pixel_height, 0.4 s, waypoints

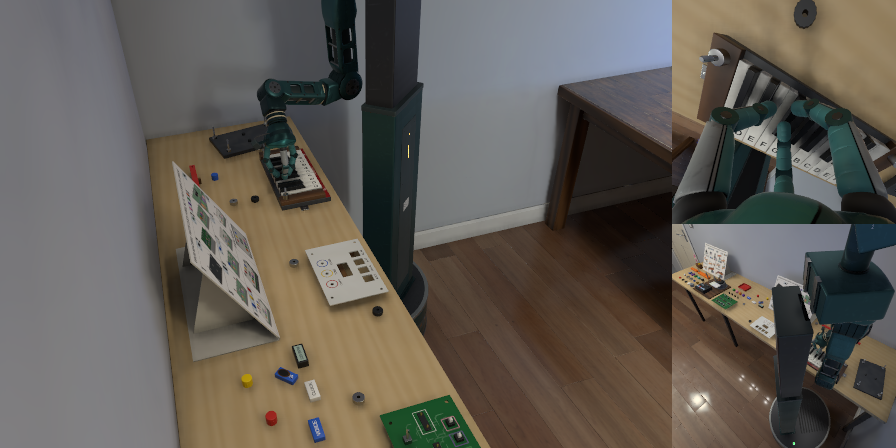R -191 894 1546, 2 99 -11, -30 12 95, 22, tips 0 -19 152, 16 9 153, -17 10 153. Base. Camera 954, -2 58 82, 100 3 0

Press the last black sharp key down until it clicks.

R282172060500500500506i504502502m497502502 B500500500
